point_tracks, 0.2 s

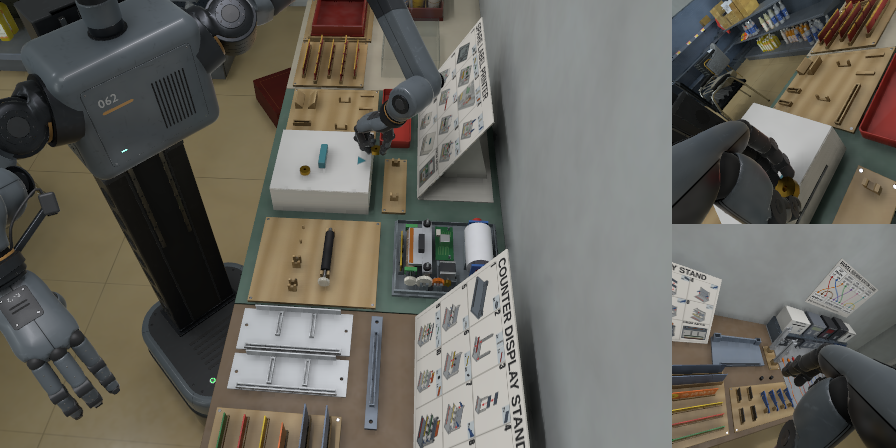R -317 166 723, 5 63 77, 65 57 -50, 96, tips 17 -13 122, 29 106 123, 6 107 125, -18 107 121. L 101 -188 1441, 11 66 74, 84 34 -43, 17, tips 17 -31 123, 25 -65 124, 6 -64 124, -13 -42 57. Base. Camera 1125, -5 -63 -77
0: (36.8, 306.1, 0.631)
1: (60.0, 326.2, 0.753)
2: (100.5, 390.0, 0.694)
3: (0.017, -0.013, 0.122)
4: (0.029, 0.106, 0.123)
5: (0.006, 0.107, 0.125)
6: (-0.018, 0.107, 0.121)
10: (372.8, 107.7, 1.352)
11: (382.3, 149.1, 1.433)
12: (369.2, 144.9, 1.449)
13: (0.017, -0.031, 0.123)
14: (0.025, -0.065, 0.124)
15: (0.006, -0.064, 0.124)
16: (-0.013, -0.042, 0.057)
base: (0.000, 0.000, 0.000)

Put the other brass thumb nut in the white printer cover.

0: (36.4, 305.9, 0.631)
1: (59.7, 326.1, 0.753)
2: (100.1, 389.9, 0.694)
10: (360.4, 96.0, 1.389)
11: (366.4, 137.2, 1.471)
12: (360.2, 133.5, 1.483)
13: (0.019, -0.049, 0.117)
14: (0.024, -0.056, 0.121)
15: (0.006, -0.055, 0.121)
16: (-0.013, -0.041, 0.057)
